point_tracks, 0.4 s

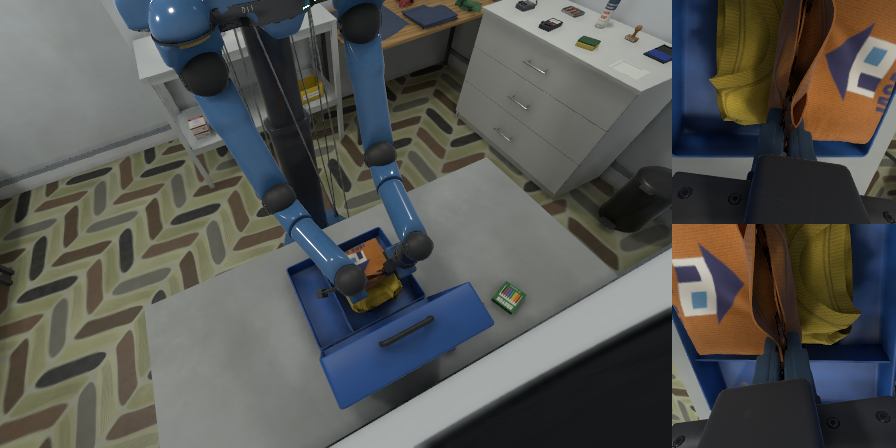R 55 200 961, 9 28 96, 46 84 -29, 8. L 169 147 985, -18 40 90, -46 -84 29, 8. Base. Camera 1823, -8 -55 -83
0: (351.2, 283.4, 0.846)
1: (350.5, 282.8, 0.965)
2: (354.7, 290.8, 0.957)
10: (401.4, 257.5, 0.877)
11: (385.3, 265.0, 0.989)
12: (389.7, 272.6, 0.981)
base: (0.000, 0.000, 0.000)

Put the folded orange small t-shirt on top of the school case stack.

0: (353.6, 288.9, 0.847)
1: (352.0, 286.1, 0.967)
2: (355.8, 293.5, 0.961)
10: (403.6, 262.4, 0.878)
11: (386.8, 268.1, 0.991)
12: (390.7, 275.0, 0.985)
